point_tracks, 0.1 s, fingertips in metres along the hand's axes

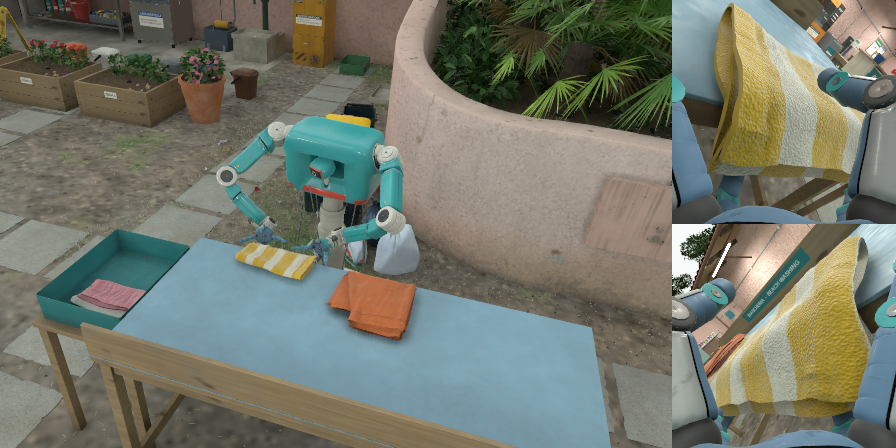R -316 78 2208, 2 33 -94, -2 94 33, 89, tips 0 -51 123, 92 0 112, 0 51 123, -97 0 108. L -120 137 2147, -66 38 -65, -4 -88 -48, 65, tips 0 39 123, 96 0 109, 0 -39 123, -95 0 110. Base. Camera 2095, 5 -84 -54
0: (264.2, 231.6, 2.322)
1: (260.8, 229.3, 2.191)
2: (261.5, 252.9, 2.226)
3 thumb: (0.000, -0.051, 0.123)
4 index: (0.092, 0.000, 0.112)
5 middle: (0.000, 0.051, 0.123)
6 ring: (-0.097, 0.000, 0.108)
10: (325.6, 244.0, 2.224)
11: (305.6, 247.1, 2.126)
12: (306.9, 264.5, 2.167)
13 thumb: (0.000, 0.039, 0.123)
14 index: (0.096, 0.000, 0.109)
15 middle: (0.000, -0.039, 0.123)
16 ring: (-0.095, 0.000, 0.110)
base: (0.000, 0.000, 0.000)

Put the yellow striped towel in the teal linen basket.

0: (264.1, 229.9, 2.317)
1: (260.9, 229.1, 2.186)
2: (261.8, 252.3, 2.226)
3 thumb: (0.000, -0.050, 0.123)
4 index: (0.096, 0.000, 0.108)
5 middle: (0.000, 0.051, 0.124)
10: (325.9, 243.5, 2.224)
11: (305.9, 246.7, 2.126)
12: (307.1, 263.9, 2.168)
13 thumb: (0.000, 0.040, 0.123)
14 index: (0.097, 0.000, 0.108)
16 ring: (-0.097, 0.000, 0.108)
